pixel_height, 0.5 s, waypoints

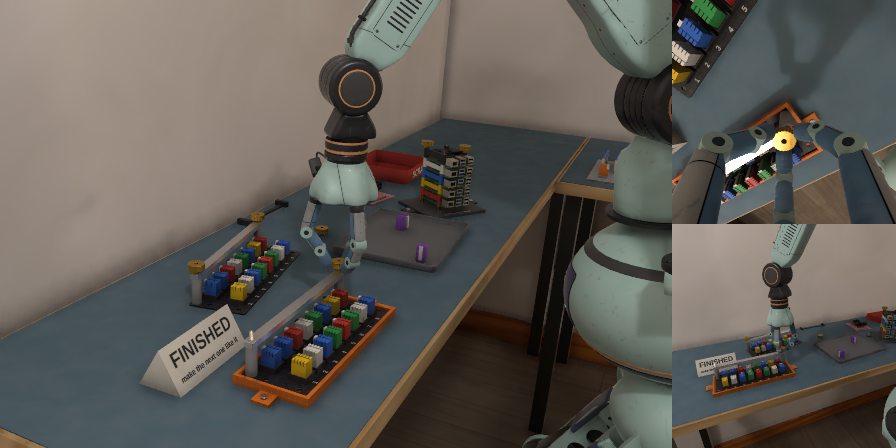R 24 390 940, 0 100 0, 100 0 -4, 22, tips 0 -18 147, 17 10 147, -16 10 147. Base. Camera 465, 2 34 94, 100 -5 0

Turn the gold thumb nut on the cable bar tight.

R339258075500562500482t500510496i488494494m511494494 B500500500
